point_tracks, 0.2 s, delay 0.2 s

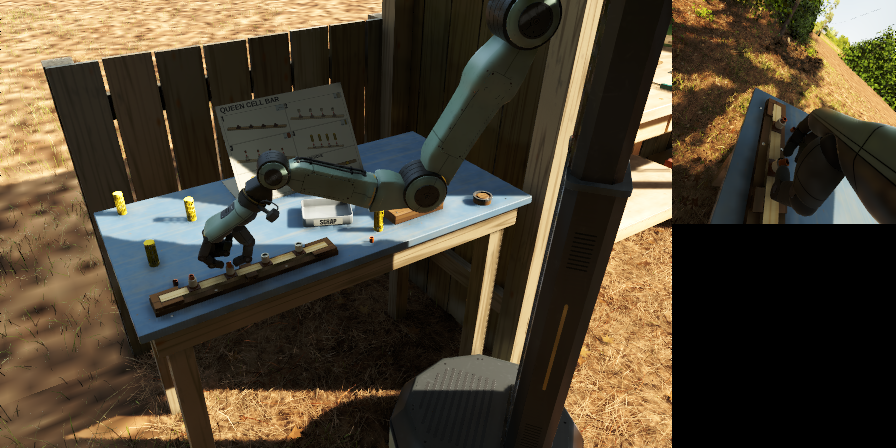R -251 99 1265, 2 84 54, -99 11 -13, 8, tips 22 37 129, 24 76 131, 8 52 88, -13 48 78. Base. Camera 1641, -2 -85 -53
0: (221.5, 222.0, 1.201)
1: (234.2, 264.5, 1.267)
2: (222.3, 265.8, 1.263)
3: (0.022, 0.037, 0.129)
4: (0.024, 0.076, 0.131)
5: (0.008, 0.052, 0.088)
6: (-0.013, 0.048, 0.078)
base: (0.000, 0.000, 0.000)

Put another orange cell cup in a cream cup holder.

0: (220.6, 221.2, 1.202)
1: (233.0, 263.7, 1.268)
2: (221.7, 265.0, 1.265)
3: (0.022, 0.038, 0.129)
4: (0.024, 0.074, 0.131)
5: (0.008, 0.052, 0.089)
6: (-0.013, 0.048, 0.080)
